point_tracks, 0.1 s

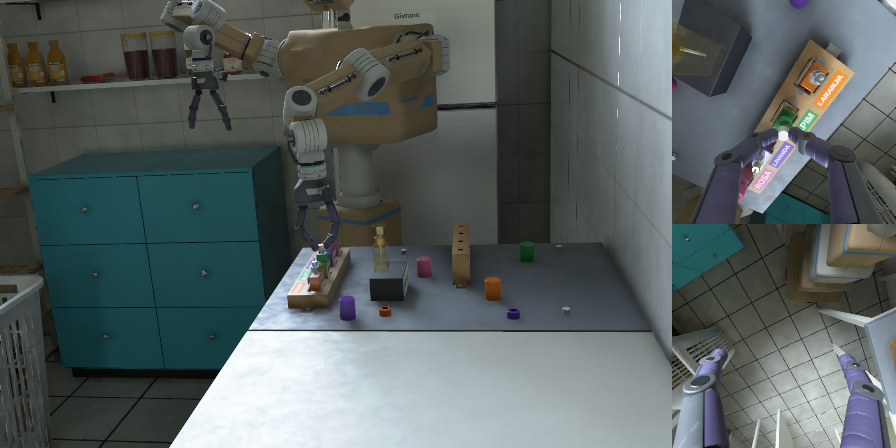R -350 -275 2084, 8 96 27, 78 11 -62, 126, tips 0 -74 146, 0 74 147. L -34 42 1626, 10 96 28, -90 20 -38, 9, tips 0 13 146, 0 -13 146. Base. Camera 581, -7 -96 -27
0: (203.4, 79.9, 2.051)
1: (191.3, 122.9, 2.129)
2: (226.9, 124.5, 2.038)
3: (0.000, -0.074, 0.146)
4: (0.000, 0.074, 0.147)
10: (313.2, 188.5, 1.593)
11: (313.0, 243.7, 1.620)
12: (325.3, 240.8, 1.631)
13: (0.000, 0.013, 0.146)
14: (0.000, -0.013, 0.146)
base: (0.000, 0.000, 0.000)

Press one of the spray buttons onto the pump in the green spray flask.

0: (203.3, 80.0, 2.051)
1: (191.3, 123.0, 2.128)
2: (226.8, 124.6, 2.038)
10: (313.2, 188.6, 1.593)
11: (311.7, 244.1, 1.619)
12: (326.6, 240.6, 1.633)
13: (0.000, 0.017, 0.146)
14: (0.000, -0.017, 0.146)
